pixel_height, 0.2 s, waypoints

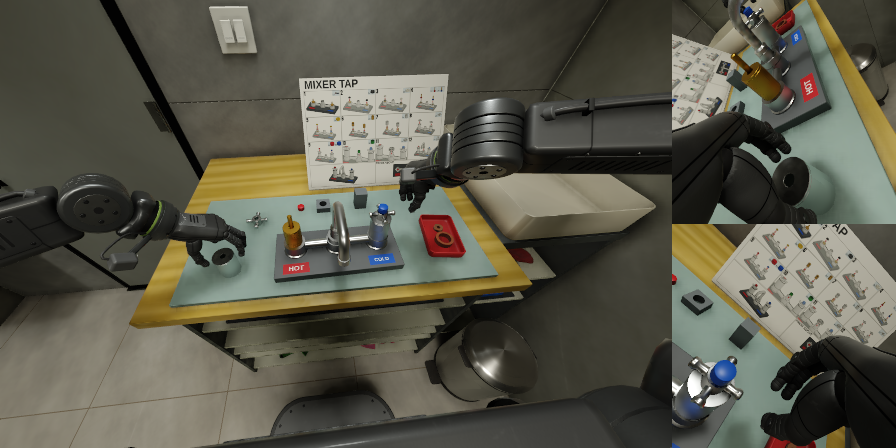R 147 302 332, 0 100 0, -9 0 100, 20, tips 13 23 105, 20 56 105, 5 56 105, -8 34 55, -18 33 50. L -229 381 255, -1 100 -1, -89 -1 -46, 55, tips 13 -6 104, 20 -73 106, 5 -73 105, -9 -34 55, -18 -33 50. Base. Head -6 48. Camera 445, 0 74 67, 100 0 0

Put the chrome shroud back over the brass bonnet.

R409201143500499499500t500500500i500500500m500500500r500500500l500500500 L224258055500500500490t500494500i500504500m500505500r500500500l500500499
